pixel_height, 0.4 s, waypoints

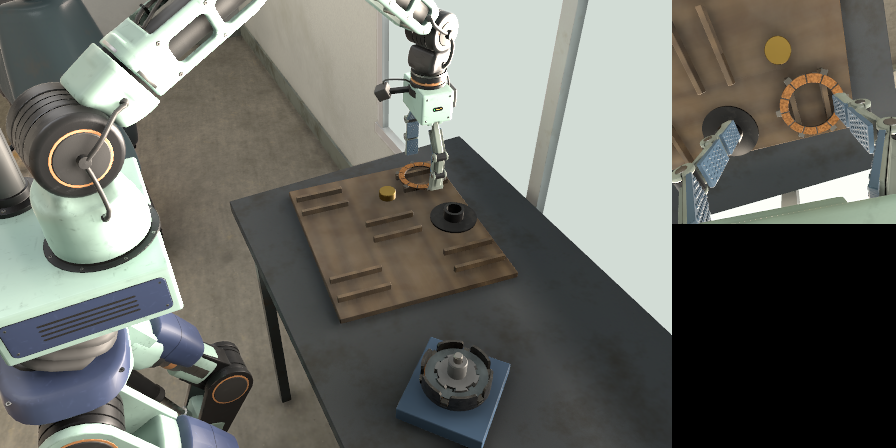R 135 723 1005, -1 100 -1, -28 0 96, 113. Base. Camera 800, -3 65 76, 100 5 0

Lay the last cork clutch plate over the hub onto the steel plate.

R420163055501500500500 B500500500
